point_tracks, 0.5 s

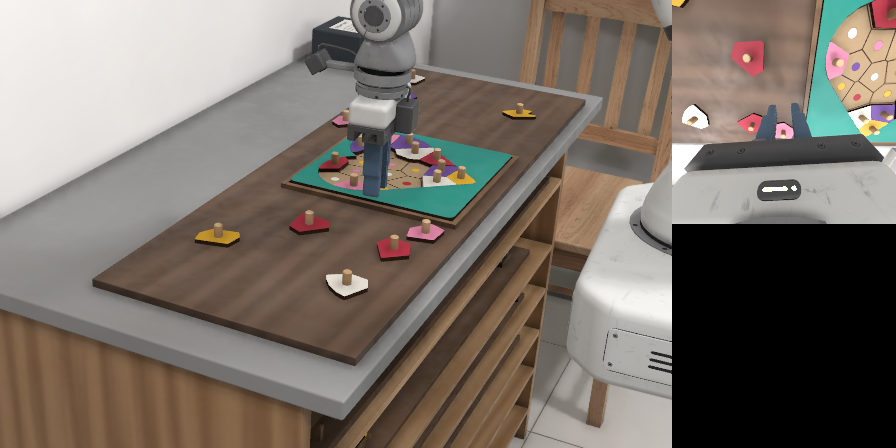R 50 -53 1376, -4 90 44, 33 -40 85, 20. Camera 617, 4 -90 -44
0: (380.4, 91.2, 1.323)
1: (369.5, 187.2, 1.359)
2: (379.1, 175.4, 1.393)

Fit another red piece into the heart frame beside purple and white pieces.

0: (402.3, 119.1, 1.258)
1: (394.6, 220.0, 1.292)
2: (395.0, 205.8, 1.328)
